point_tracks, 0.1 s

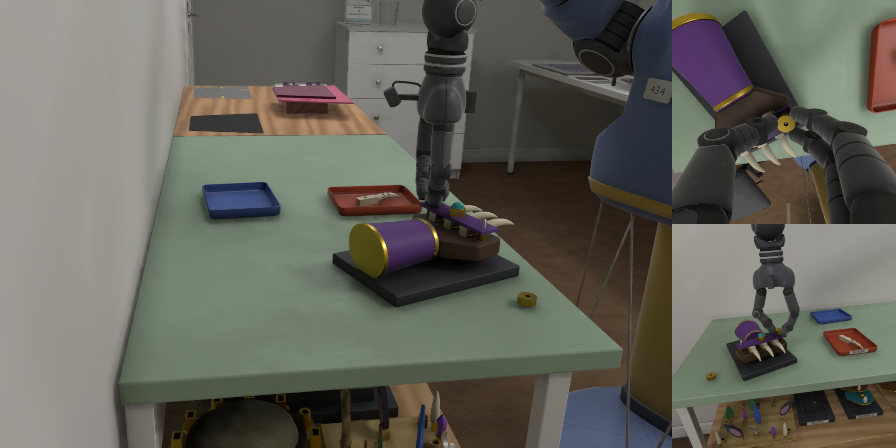R 151 -53 1038, -3 94 35, 5 -35 94, 13, tips 0 -19 176, 15 17 178, -15 17 178. Camera 1225, 3 -94 -34
0: (439.7, 111.2, 0.996)
1: (434.0, 192.2, 1.023)
2: (432.1, 185.6, 1.054)
3: (0.000, -0.019, 0.176)
4: (0.015, 0.017, 0.178)
5: (-0.015, 0.017, 0.178)

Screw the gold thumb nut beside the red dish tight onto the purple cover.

0: (438.6, 110.7, 0.996)
1: (429.8, 190.0, 1.030)
2: (434.4, 186.7, 1.047)
3: (0.000, -0.010, 0.173)
4: (0.015, 0.010, 0.175)
5: (-0.015, 0.011, 0.176)
